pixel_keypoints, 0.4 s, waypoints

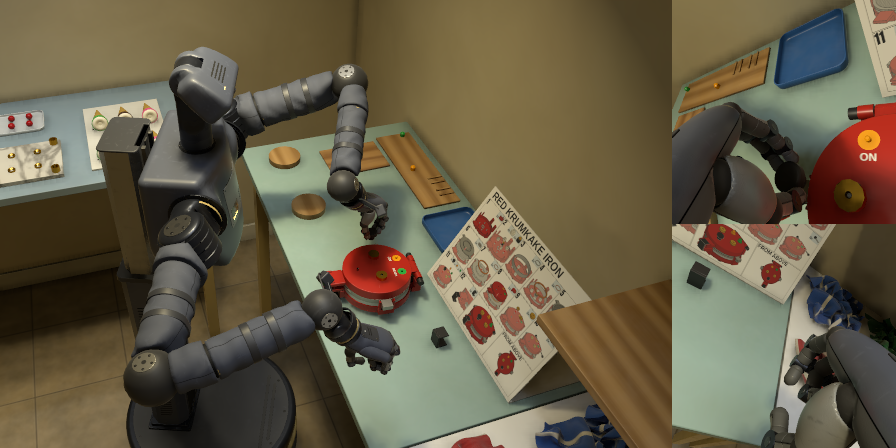R 69 281 1374, -4 75 66, 99 -6 13, 12, tips 18 28 107, 17 66 108, 7 43 74, -10 40 66, -21 39 59. L 92 18 1761, -3 75 66, -68 46 -56, 21, tips 15 -28 124, 24 -64 125, 7 -65 125, -10 -42 56, -22 -42 51. Base. Camera 1295, 4 -75 -66

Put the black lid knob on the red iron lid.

R538650500525709500542707500t500499500i501501500m500500499r500500500l500500499 L527483457520542461528535456t502479493i498511497m500510496r500501500l501500500 B500500500
